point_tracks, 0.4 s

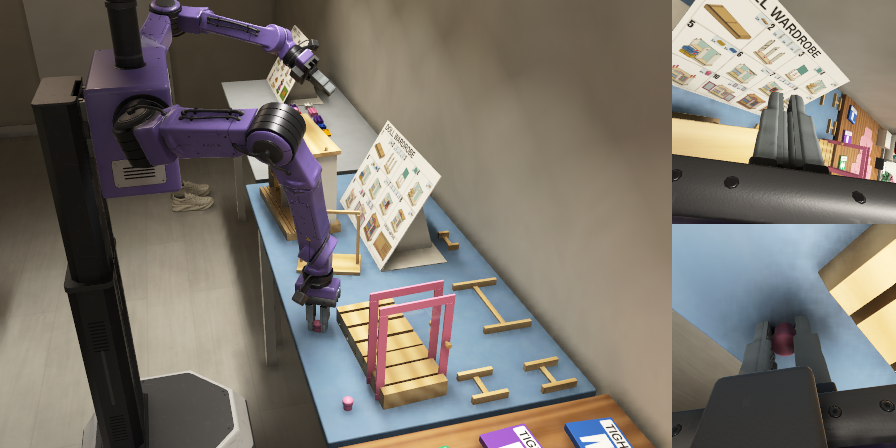R -42 234 1522, -1 87 49, 97 13 -21, 20. L -19 -386 1878, 73 68 1, 27 -28 -92, 4. Base. Camera 962, 1 -87 -49
0: (316.8, 280.7, 1.464)
1: (308.7, 322.0, 1.526)
2: (325.4, 324.9, 1.518)
10: (297.8, 60.4, 1.877)
11: (329.3, 87.0, 1.867)
12: (327.1, 91.0, 1.889)
base: (0.000, 0.000, 0.000)

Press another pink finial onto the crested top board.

0: (316.8, 257.8, 1.451)
1: (312.8, 301.1, 1.511)
2: (321.6, 302.5, 1.507)
10: (297.8, 60.3, 1.877)
11: (329.5, 86.8, 1.866)
12: (327.0, 91.2, 1.891)
